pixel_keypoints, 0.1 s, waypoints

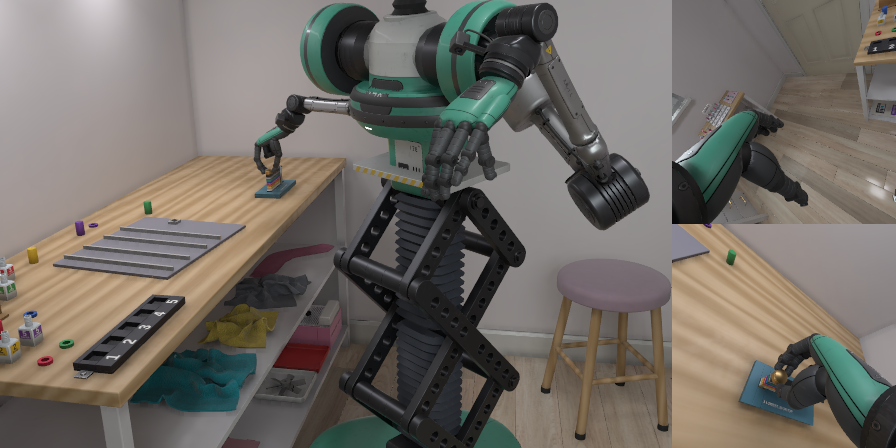R -200 -164 2116, 3 95 32, -94 -8 34, 14, tips 10 33 124, 25 62 125, 5 62 125, -9 40 58, -21 40 53. L 167 -59 944, 4 95 31, 79 -22 58, 96, tips 15 12 123, 21 -106 124, 4 -106 125, -13 -107 122, -28 -104 102. Base. Camera 576, -4 -95 -31

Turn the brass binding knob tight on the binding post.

R430359500436419501430418500t511528488i496483493m500485493r500501499l500501499 L625298501652421501593445501 B500500500
